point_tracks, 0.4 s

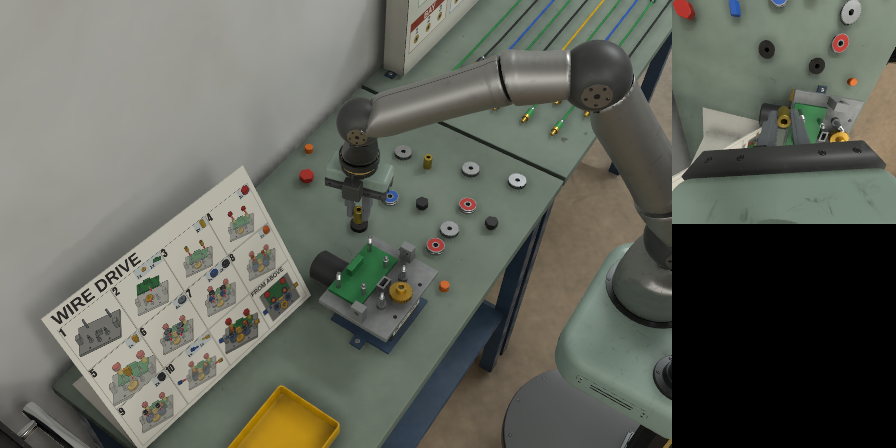R 41 -23 1410, 1 63 78, 94 26 -23, 18. Base. Camera 1249, -1 -63 -78
0: (358.3, 165.1, 1.317)
1: (347.9, 207.6, 1.415)
2: (367.3, 212.9, 1.406)
base: (0.000, 0.000, 0.000)

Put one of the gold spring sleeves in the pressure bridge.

0: (340.2, 203.6, 1.245)
1: (335.3, 247.1, 1.340)
2: (346.3, 250.3, 1.335)
